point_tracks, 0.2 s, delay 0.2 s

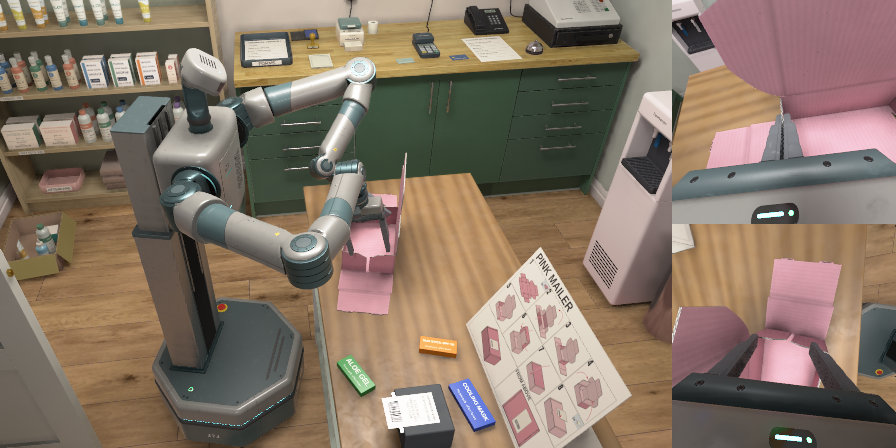R 96 70 1636, 23 77 60, -96 10 25, 96. L 163 -39 1839, 79 53 29, -14 63 -76, 2. Base. Camera 1192, -1 -77 -63
0: (359.7, 215.0, 1.564)
1: (388.1, 245.5, 1.622)
2: (348.7, 249.1, 1.650)
10: (356.3, 190.7, 1.804)
11: (385.2, 213.1, 1.830)
12: (385.6, 208.9, 1.847)
base: (0.000, 0.000, 0.000)

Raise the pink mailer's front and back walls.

0: (369.3, 220.1, 1.573)
1: (388.3, 253.1, 1.642)
2: (351.2, 251.2, 1.656)
10: (356.9, 191.1, 1.804)
11: (385.6, 213.5, 1.832)
12: (386.0, 209.6, 1.847)
